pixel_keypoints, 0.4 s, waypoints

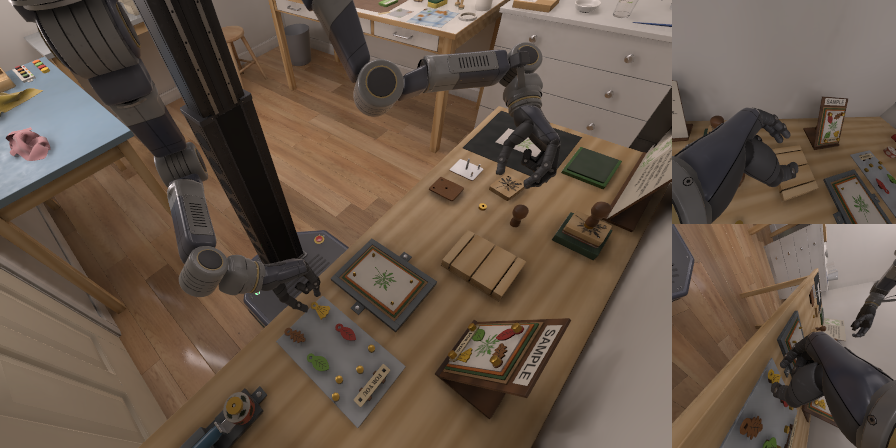R -56 161 713, 55 75 38, 59 -67 45, 15, tips 15 26 124, 16 67 125, 6 43 74, -10 40 66, -21 39 60. L 354 -97 653, -48 86 15, -72 -49 50, 40, tips 15 -20 124, 24 -74 126, 7 -75 126, -10 -40 66, -22 -39 60. Base. Camera 1484, -11 -62 -77

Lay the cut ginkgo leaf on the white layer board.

R446564516474632512485610516t500500500i500500500m500500500r500500500l501499500 L712342500662415502694435498t500500500i500500500m500500500r500500500l500500500 B500500500
